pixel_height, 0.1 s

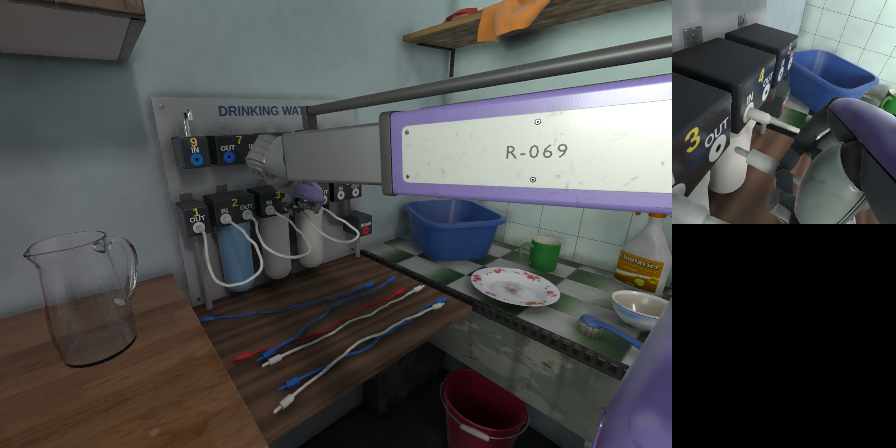R -95 218 772, -21 89 41, 79 -9 60, 0, tips 18 39 104, 20 53 103, 7 33 70, -8 28 63, -17 31 56. Base. Camera 462, -1 31 95, 100 3 0

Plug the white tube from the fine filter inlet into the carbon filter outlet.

R300212244499498499500t502512492i503489491m500500500r500500499l501500501
